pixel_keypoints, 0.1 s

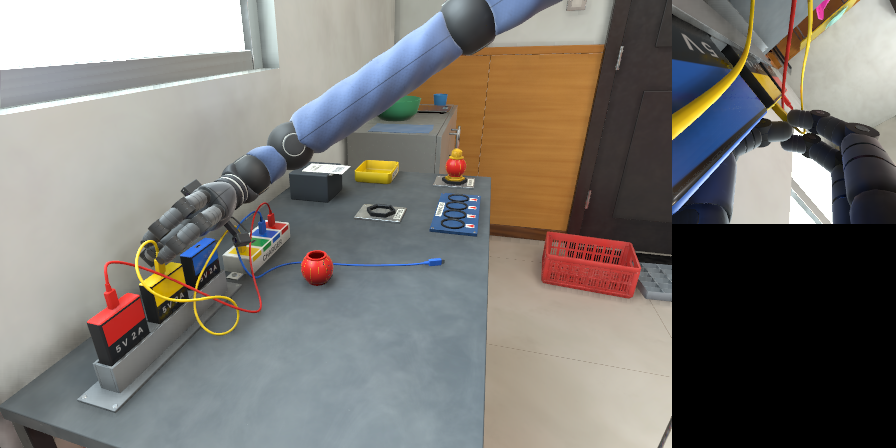R -253 41 576, -36 50 -79, 65 -48 -59, 0, tips 0 -2 157, 15 13 162, -15 7 157. Base. Camera 397, -3 -91 -40

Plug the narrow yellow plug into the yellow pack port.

R368478497311545499318534494t500517486i500476486m500490494 B500500500
